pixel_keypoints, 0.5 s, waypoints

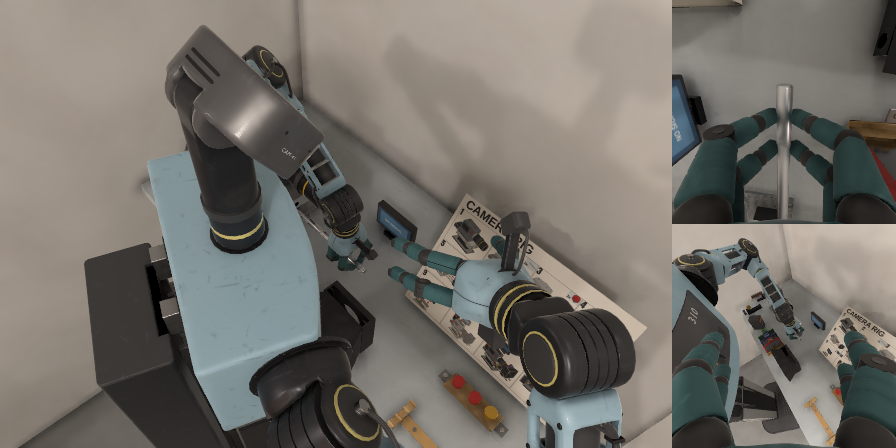R 138 42 639, -27 -29 92, 96 -1 28, 112, tips 19 -66 131, 19 66 131, -19 66 131, -19 -66 131. L 35 81 1251, 10 54 83, -74 60 -30, 8, tips 18 12 130, 19 -12 131, -19 -12 130, -19 12 130. Base. Camera 1113, 0 -62 -78

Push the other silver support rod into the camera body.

R669613501 L510501517511545516517538514t500474484i500540469m500538472r500462473 B500500500
